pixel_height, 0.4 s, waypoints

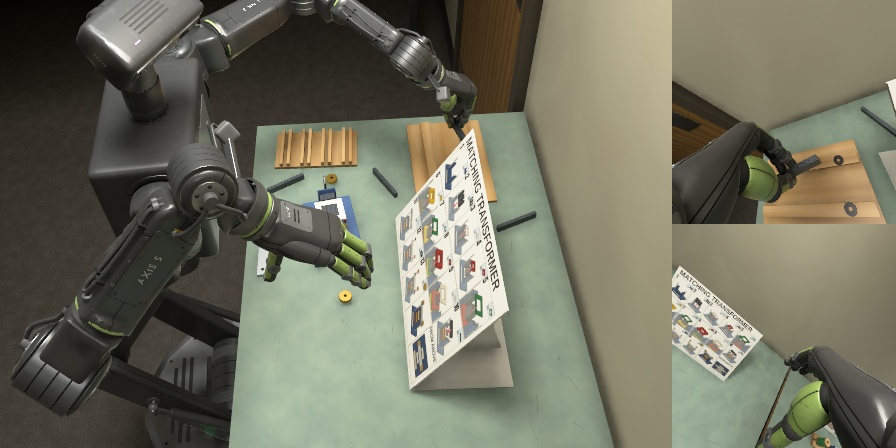R -72 733 539, 0 100 0, 100 0 8, 96, tips 15 -12 123, 21 106 124, 4 106 125, -13 107 122, -28 104 102. L 193 1061 1162, 0 100 0, -93 0 -38, 4, tips 15 -36 125, 24 -54 126, 6 -56 125, -10 -43 56, -22 -42 51. Base. Camera 1234, -5 77 64, 100 6 0

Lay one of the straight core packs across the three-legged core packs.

R313271500500500500500t500500500i500500500 L455120176500500500496t502489497i499506498m500506497r500500500l501500501 B411461561
